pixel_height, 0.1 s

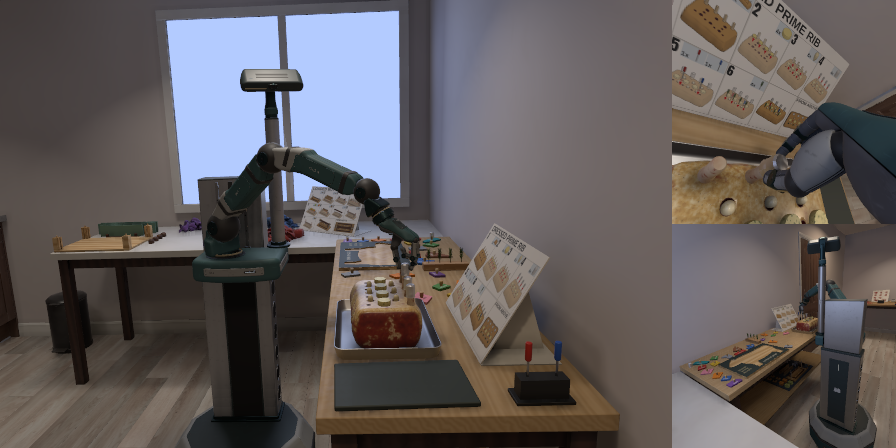R 185 373 1307, 0 100 0, 84 0 -54, 10, tips 15 28 125, 15 63 125, 7 44 71. Base. Camera 559, -1 19 98, 100 3 0

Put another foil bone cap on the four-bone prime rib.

R405270170500500500490t500503499i500497500m500500500 B500500500
